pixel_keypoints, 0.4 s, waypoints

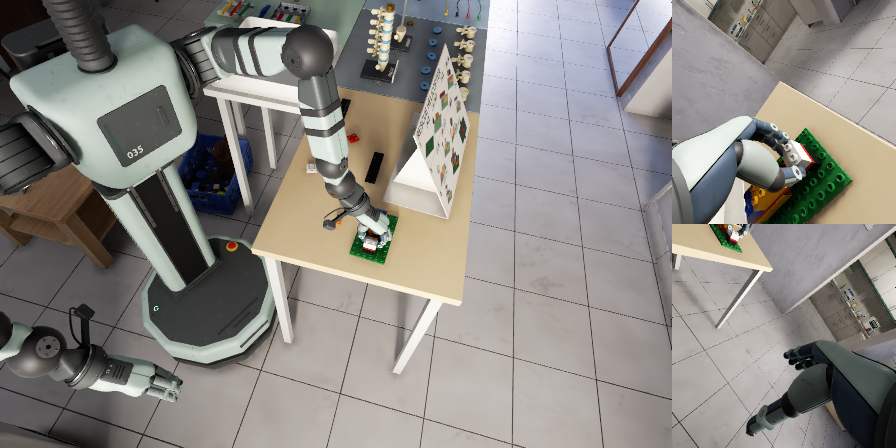R -333 283 714, -3 58 82, 99 10 -4, 81, tips 13 -10 103, 18 89 104, 3 90 105, -11 90 102. L 92 43 1025, -3 56 83, -95 -28 15, 25, tips 13 -19 104, 20 -57 105, 3 -57 105, -8 -36 47. Base. Camera 908, 3 -57 -82

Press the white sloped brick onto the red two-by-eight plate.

R288704500288728500342738500 L539486510528524508539528510t504464484i498518494m501518492r500500500 B500500500
